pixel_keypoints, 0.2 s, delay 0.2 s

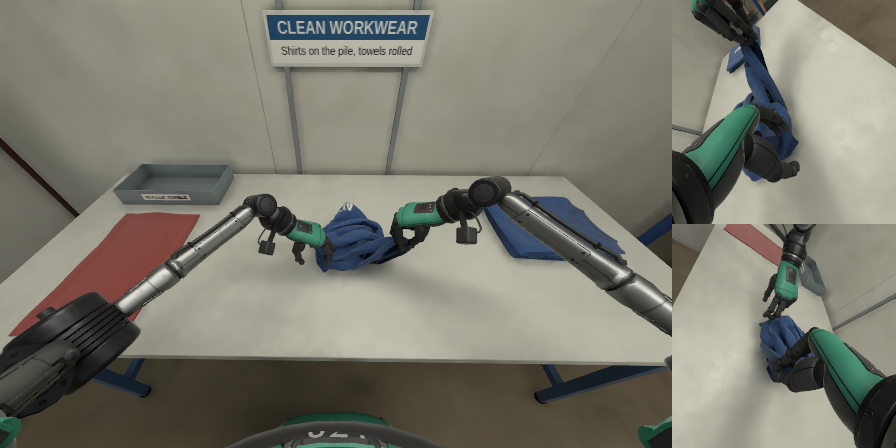R 162 52 574, -3 69 72, -90 -34 28, 0, tips 12 36 125, 23 45 124, 6 50 126, -10 43 56, -22 42 51. L -61 99 656, 1 70 71, -99 8 -8, 52, tips 15 -13 124, 24 -80 125, 6 -80 125, -10 -40 66, -21 -39 60. Base. Head 0 43. Camera 1408, 0 -71 -71

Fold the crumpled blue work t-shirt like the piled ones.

R595449459578509472570504471t509547472i492482489m497476484r500500500l501500500 L474507500466554500489550499t500500500i500500500m500500500r500499500l501500500 B500500500 E500500
